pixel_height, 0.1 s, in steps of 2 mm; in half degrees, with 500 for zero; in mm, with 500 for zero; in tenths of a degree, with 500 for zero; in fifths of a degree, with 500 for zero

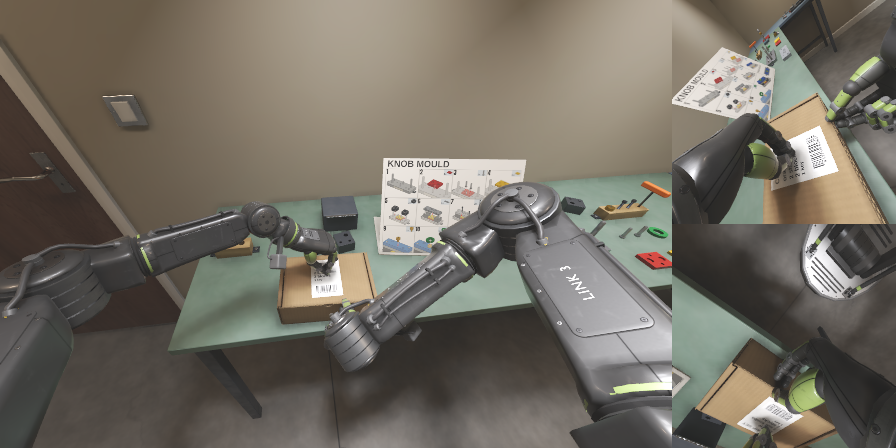R 24 541 312, -10 36 93, 4 93 -36, 6, tips 14 29 124, 23 52 124, 6 48 123, -10 42 58, -22 41 52. L -30 507 406, 9 100 3, -96 10 -27, 0, tips 16 -45 123, 23 -51 126, 7 -48 124, -10 -44 56, -22 -42 51. Base. Head -5 41. Camera 1431, 0 66 75, 100 0 0

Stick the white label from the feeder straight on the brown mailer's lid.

R345310444499500500494t501509498i500500500m500500500r500500500l500500500 L315260459500500500500t501484493i498510495m498508496r500500499l500500500 B500500500 E500500
